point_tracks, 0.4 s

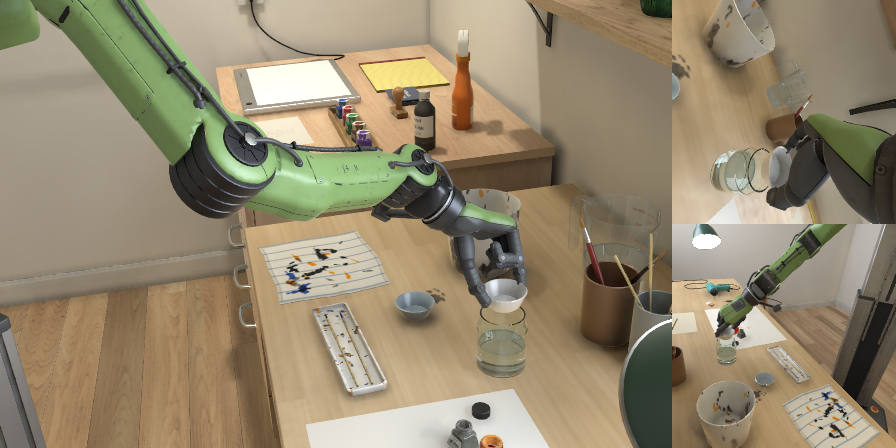R 233 89 1100, 35 94 2, 80 -31 51, 37, tips 15 11 124, 15 82 125, 6 44 66, -10 41 58. Camera 722, -6 -89 -45
0: (471.7, 206.7, 1.098)
1: (487.2, 294.3, 1.086)
2: (515.5, 279.8, 1.115)
3: (0.015, 0.011, 0.124)
4: (0.015, 0.082, 0.125)
5: (0.006, 0.044, 0.066)
6: (-0.010, 0.041, 0.058)

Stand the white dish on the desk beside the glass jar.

0: (463.9, 207.3, 1.097)
1: (484.3, 292.8, 1.089)
2: (504.8, 281.7, 1.112)
3: (0.015, 0.023, 0.123)
4: (0.016, 0.071, 0.124)
5: (0.006, 0.044, 0.063)
6: (-0.010, 0.041, 0.057)
